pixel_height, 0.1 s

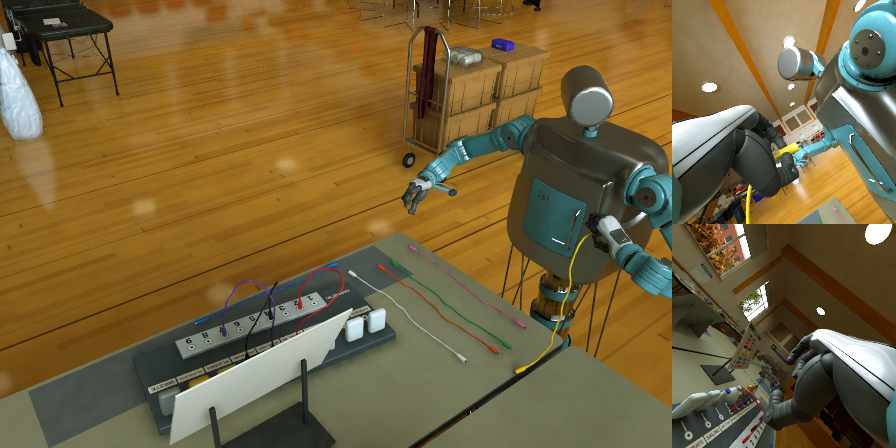R 221 927 1557, -49 65 -58, -32 -76 -57, 29, tips 16 17 107, 16 77 108, 6 43 75. L 653 813 1263, -21 56 80, 30 82 -49, 1, tips 19 -35 106, 18 -56 107, 6 -46 62. Base. Camera 1244, 0 53 85, 100 0 0

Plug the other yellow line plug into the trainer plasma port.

R412212326487494514501t500500500i500500500m500500499 L572231445507497514499t502486493i503512493m500500500 B500500500
